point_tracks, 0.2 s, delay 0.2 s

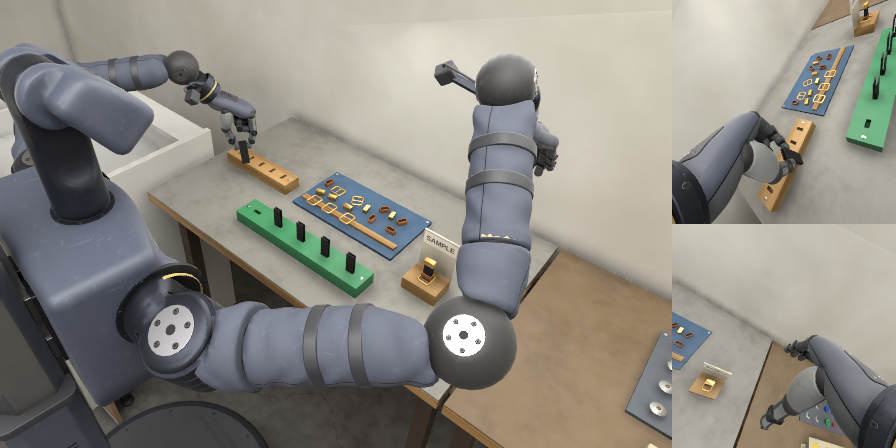R 265 -74 810, -3 75 66, 73 -43 53, 96, tips 15 -12 123, 21 106 124, 4 106 125, -13 107 122, -28 104 102. L -225 -194 1239, 3 78 62, -98 14 -14, 5, tips 15 -32 124, 16 -60 125, 7 -44 63, -10 -42 56, -22 -42 51. Base. Camera 802, 3 -75 -66
0: (523.8, 108.1, 0.730)
1: (481.4, 190.9, 0.779)
2: (522.5, 162.9, 0.840)
3: (0.015, -0.012, 0.123)
4: (0.021, 0.106, 0.124)
5: (0.004, 0.106, 0.125)
6: (-0.013, 0.107, 0.122)
7: (-0.028, 0.104, 0.102)
10: (234.8, 96.5, 1.164)
11: (237.0, 143.5, 1.237)
12: (247.5, 142.2, 1.241)
13: (0.015, -0.032, 0.124)
14: (0.016, -0.060, 0.125)
15: (0.007, -0.044, 0.063)
16: (-0.010, -0.042, 0.056)
17: (-0.022, -0.042, 0.051)
base: (0.000, 0.000, 0.000)

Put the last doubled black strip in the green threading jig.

0: (523.9, 108.2, 0.730)
1: (481.5, 191.0, 0.779)
2: (522.6, 162.9, 0.840)
10: (237.3, 116.1, 1.107)
11: (243.6, 164.1, 1.180)
12: (251.2, 165.1, 1.174)
13: (0.016, -0.045, 0.120)
14: (0.018, -0.045, 0.120)
15: (0.007, -0.045, 0.062)
16: (-0.011, -0.044, 0.055)
17: (-0.021, -0.041, 0.052)
